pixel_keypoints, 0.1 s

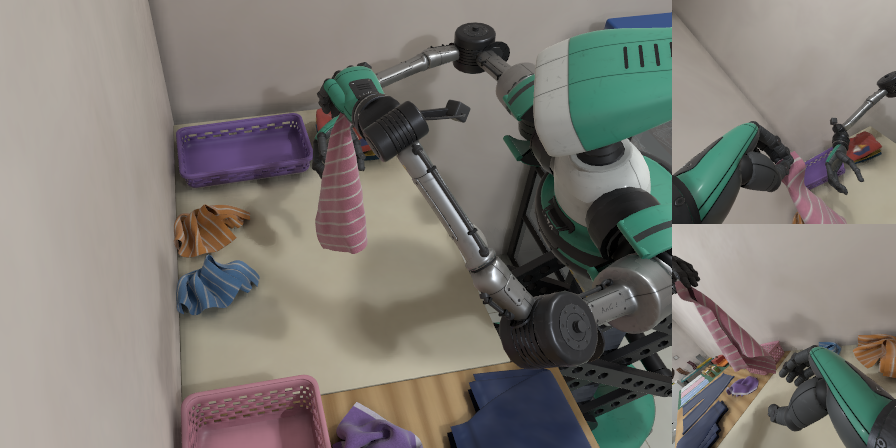R 22 -113 1289, 37 84 -40, -90 21 -39, 42, tips 15 19 125, 21 75 126, 4 75 125, -12 76 122, -27 78 109. L 26 -176 1007, -18 21 96, 26 95 -16, 0, tips 15 -49 120, 22 -54 125, 4 -55 124, -12 -51 122, -28 -53 109. Base. Camera 1772, 0 -72 -69

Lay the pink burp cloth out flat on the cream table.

R488349502522412497497421500t500500500i500500500m500500500r500501500l500501500 L531281503517339503514320503t503491495i498511496m500504498r500500500l500500500 B500500500
